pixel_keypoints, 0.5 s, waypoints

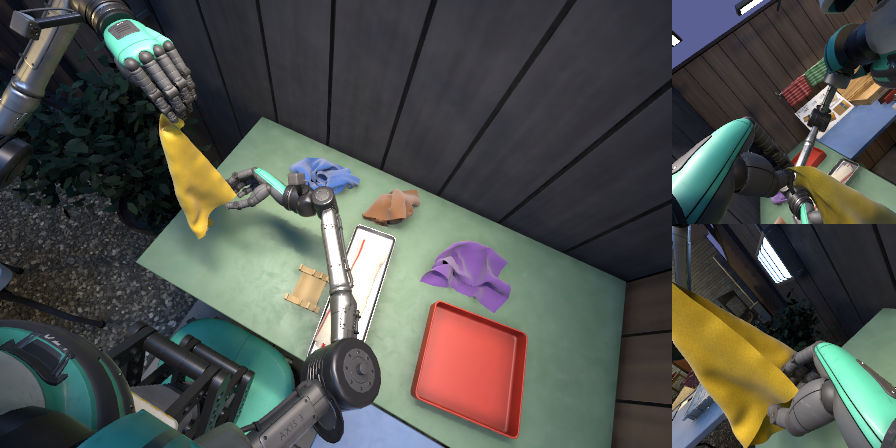R -240 -62 684, -92 38 5, -33 -85 40, 26, tips 15 25 124, 21 66 125, 4 66 125, -12 67 121, -27 68 109. L -263 -176 487, 34 74 58, -59 -31 75, 0, tips 13 -39 125, 18 -51 126, 3 -48 126, -13 -47 121, -28 -48 110. Base. Camera 1560, 5 -43 -90

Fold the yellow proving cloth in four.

R441426500394466504392449496t500507500i500492500m500490500r500492500l500490500 L279211500t504476491i502515494m501507496r500500500l500500500 B500500500
